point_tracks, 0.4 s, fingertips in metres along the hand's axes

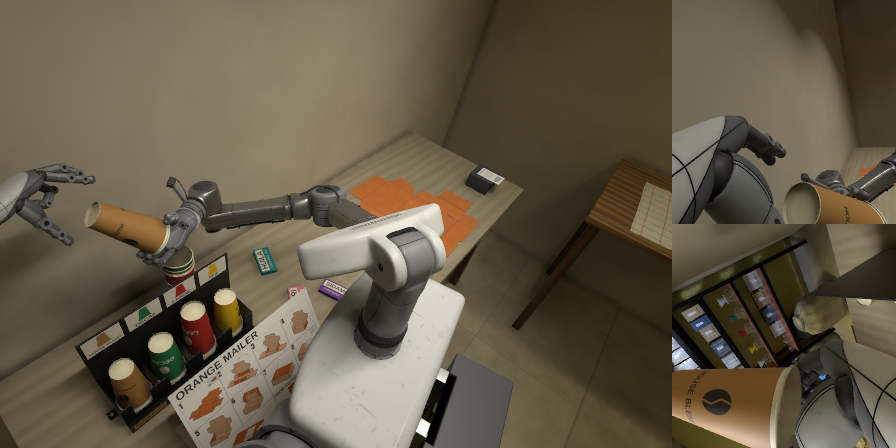R -395 28 889, 13 7 -99, -50 86 0, 72, tips 12 9 134, 25 99 135, 7 95 135, -11 96 132. L -491 -29 769, 39 30 87, -5 95 -30, 104, tips 9 10 133, 26 -112 135, 7 -112 136, -11 -44 71. Base. Camera 1164, 12 -72 -69
0: (170.2, 230.8, 1.008)
1: (165.6, 217.6, 0.889)
2: (144.5, 253.9, 0.889)
3 thumb: (0.012, 0.009, 0.134)
4 index: (0.025, 0.099, 0.135)
5 middle: (0.007, 0.095, 0.135)
6 ring: (-0.011, 0.096, 0.132)
10: (7.0, 183.5, 0.664)
11: (68.3, 239.1, 0.750)
12: (83.9, 177.7, 0.787)
13 thumb: (0.009, 0.010, 0.133)
14 index: (0.026, -0.112, 0.135)
15 middle: (0.007, -0.112, 0.136)
16 ring: (-0.011, -0.044, 0.071)
base: (0.000, 0.000, 0.000)

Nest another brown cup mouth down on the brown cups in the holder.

0: (170.4, 230.8, 1.007)
1: (165.6, 218.0, 0.888)
2: (144.9, 253.6, 0.888)
3 thumb: (0.012, 0.010, 0.134)
4 index: (0.024, 0.099, 0.135)
10: (7.2, 182.2, 0.667)
11: (67.4, 238.3, 0.752)
12: (84.9, 177.4, 0.789)
16 ring: (-0.010, -0.044, 0.071)
